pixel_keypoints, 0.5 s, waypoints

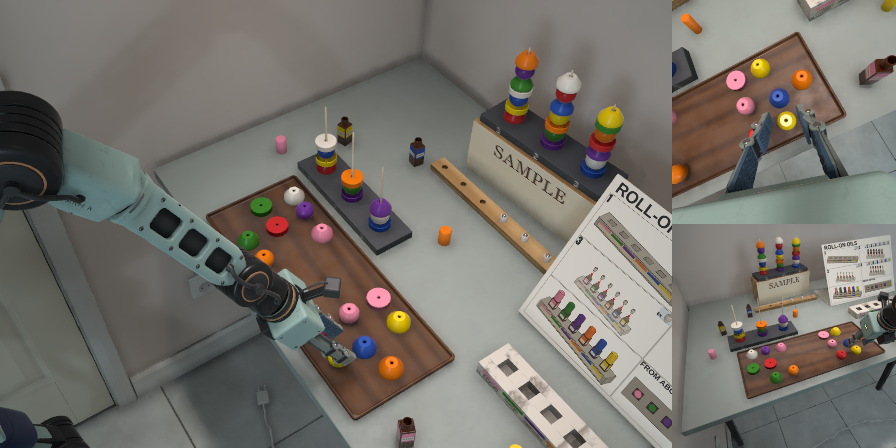R 2 193 1204, 47 44 77, 36 69 -62, 44. Camera 1091, -1 -66 -75

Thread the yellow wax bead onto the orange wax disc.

R465653519494665517508712518
